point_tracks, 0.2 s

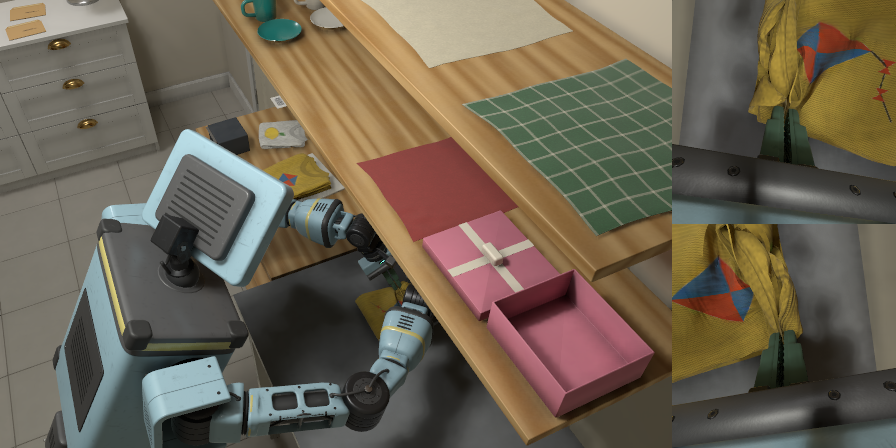R 245 247 1737, 22 31 93, 83 -55 -1, 3. L 167 168 1819, 47 72 51, -84 54 0, 4. Base. Camera 1449, -2 -71 -71
0: (422.3, 306.8, 1.626)
1: (422.9, 317.6, 1.737)
2: (430.2, 312.8, 1.737)
10: (376.0, 253.1, 1.758)
11: (391.2, 285.2, 1.819)
12: (398.3, 280.6, 1.819)
base: (0.000, 0.000, 0.000)

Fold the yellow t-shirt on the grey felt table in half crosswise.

0: (418.3, 303.4, 1.609)
1: (418.4, 315.2, 1.720)
2: (426.6, 309.9, 1.720)
10: (372.2, 250.4, 1.742)
11: (388.2, 282.5, 1.804)
12: (394.3, 278.6, 1.803)
